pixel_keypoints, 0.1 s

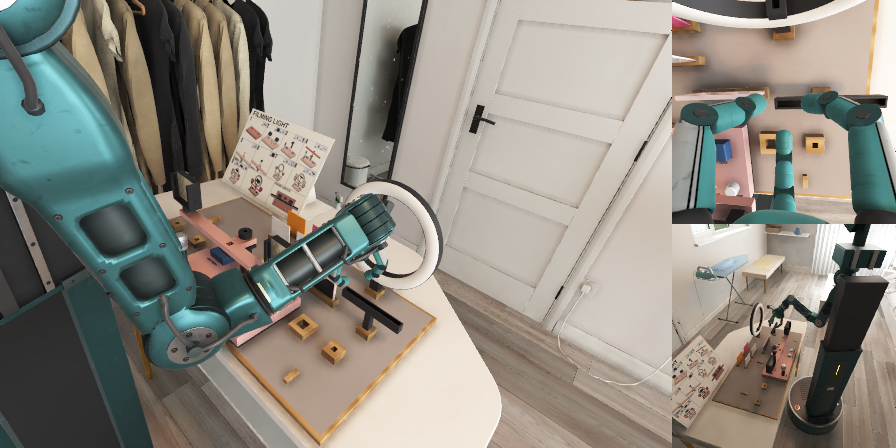R 38 95 715, 5 65 76, 24 73 -64, 40, tips 0 -28 152, 24 14 153, -24 14 152. Base. Camera 595, 11 -85 -51

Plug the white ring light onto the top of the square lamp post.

R523516572521551562531586558t500500500i500501500m500500500 B500500500
